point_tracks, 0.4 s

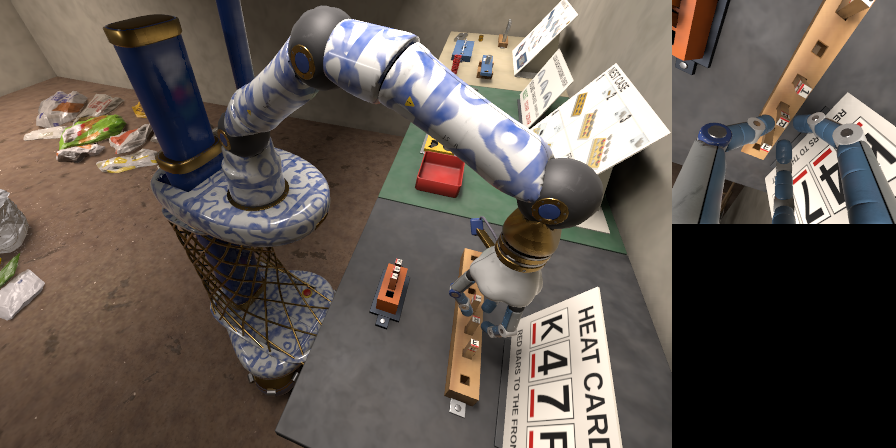R 239 146 501, 2 71 70, 93 24 -26, 23, tips 0 -20 146, 17 10 147, -17 10 147. Base. Camera 558, -1 -71 -71
0: (508.5, 267.9, 0.416)
1: (466.8, 308.3, 0.507)
2: (494.7, 316.6, 0.495)
3: (0.000, -0.020, 0.146)
4: (0.017, 0.010, 0.147)
5: (-0.017, 0.010, 0.147)
base: (0.000, 0.000, 0.000)

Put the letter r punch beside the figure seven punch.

0: (502.7, 277.2, 0.431)
1: (465.4, 315.5, 0.521)
2: (488.0, 322.3, 0.511)
3: (0.000, -0.016, 0.146)
4: (0.013, 0.008, 0.147)
5: (-0.013, 0.008, 0.147)
